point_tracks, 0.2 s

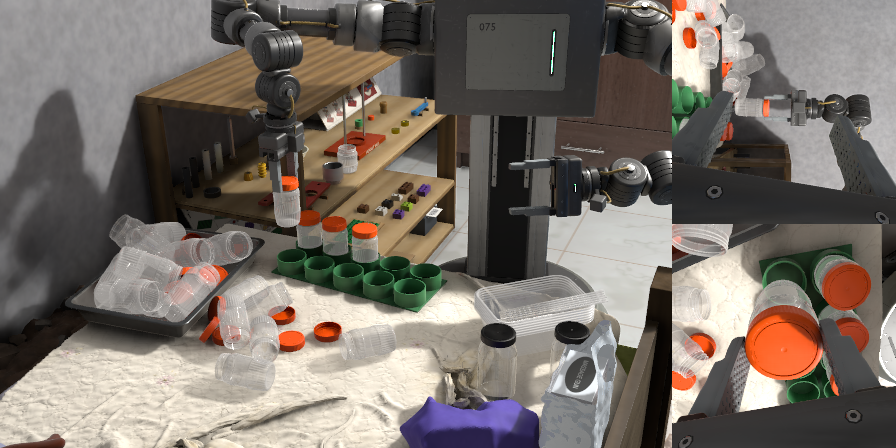R -110 -93 1810, 5 90 44, 48 -40 78, 54. L 344 -67 1597, -100 6 -1, -6 -97 -24, 76. Base. Camera 923, -5 -90 -44
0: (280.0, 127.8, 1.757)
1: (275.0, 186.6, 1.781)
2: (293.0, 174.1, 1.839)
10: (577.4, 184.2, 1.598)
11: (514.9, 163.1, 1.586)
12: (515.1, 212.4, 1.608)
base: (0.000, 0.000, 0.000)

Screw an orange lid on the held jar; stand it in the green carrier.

0: (279.8, 136.1, 1.765)
1: (276.8, 193.7, 1.793)
2: (292.3, 182.4, 1.843)
10: (577.5, 184.2, 1.598)
11: (516.2, 164.7, 1.576)
12: (514.0, 210.7, 1.618)
